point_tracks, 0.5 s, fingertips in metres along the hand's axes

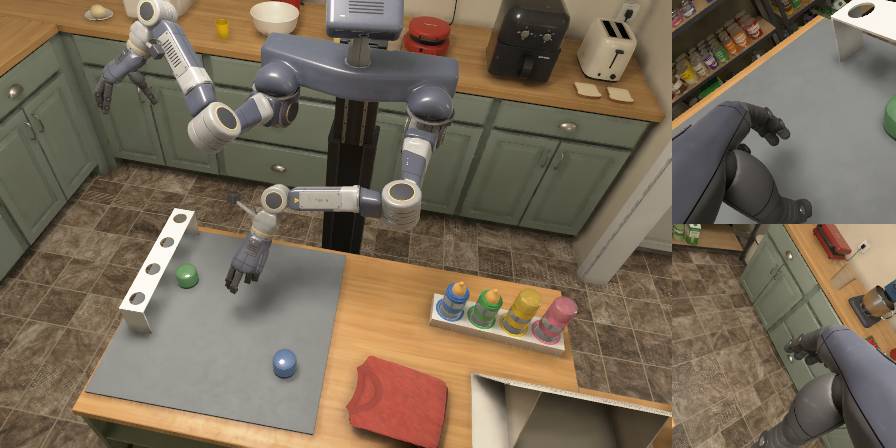R -522 -303 1203, -6 68 73, -90 27 -33, 96, tips 15 -12 123, 21 106 124, 4 106 125, -13 107 122, -28 104 102. L -250 133 1242, -26 60 75, 34 -67 66, 68, tips 15 -5 124, 24 -88 126, 7 -89 125, -10 -40 66, -22 -39 59. Base. Camera 1113, 7 -68 -73
0: (115.6, 59.0, 1.115)
1: (152.2, 99.0, 1.222)
2: (104.1, 107.6, 1.183)
3 thumb: (0.015, -0.012, 0.123)
4 index: (0.021, 0.106, 0.124)
5 middle: (0.004, 0.106, 0.125)
6 ring: (-0.013, 0.107, 0.122)
7 little: (-0.028, 0.104, 0.102)
10: (244.6, 248.1, 1.151)
11: (247.1, 261.8, 1.271)
12: (231.2, 286.8, 1.213)
13 thumb: (0.015, -0.005, 0.124)
14 index: (0.024, -0.088, 0.126)
15 middle: (0.007, -0.089, 0.125)
16 ring: (-0.010, -0.040, 0.066)
17 little: (-0.022, -0.039, 0.059)
base: (0.000, 0.000, 0.000)

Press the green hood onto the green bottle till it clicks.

0: (115.8, 59.0, 1.115)
1: (152.4, 99.0, 1.222)
2: (104.3, 107.6, 1.183)
10: (244.9, 251.0, 1.160)
11: (247.4, 264.3, 1.279)
12: (231.4, 289.5, 1.221)
17 little: (-0.022, -0.039, 0.060)
